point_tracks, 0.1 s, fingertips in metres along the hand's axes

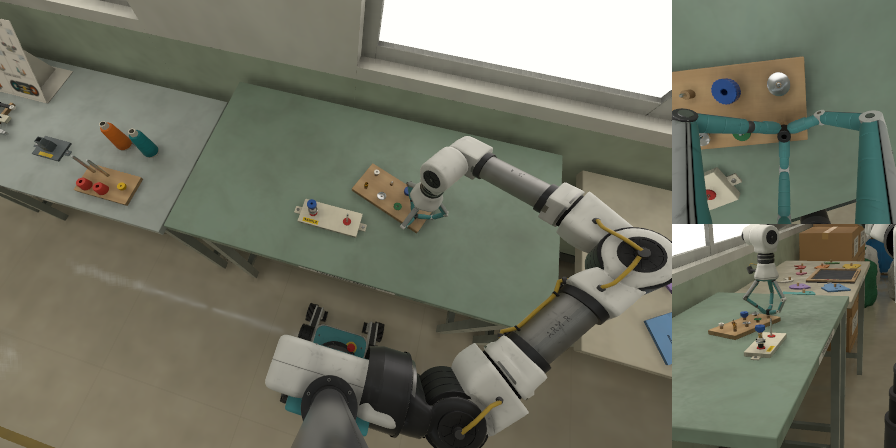R 241 -16 962, 1 36 93, 29 89 -34, 12, tips 0 -11 166, 10 6 167, -12 8 167. Camera 1804, 0 -36 -93
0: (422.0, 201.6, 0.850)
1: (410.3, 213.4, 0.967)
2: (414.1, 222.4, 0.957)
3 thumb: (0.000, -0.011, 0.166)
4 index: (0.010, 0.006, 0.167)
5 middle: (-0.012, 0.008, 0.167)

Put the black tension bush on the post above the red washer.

0: (417.2, 198.2, 0.828)
1: (406.5, 212.3, 0.943)
2: (408.8, 218.2, 0.936)
3 thumb: (0.000, -0.007, 0.164)
4 index: (0.004, 0.002, 0.164)
5 middle: (-0.006, 0.003, 0.164)
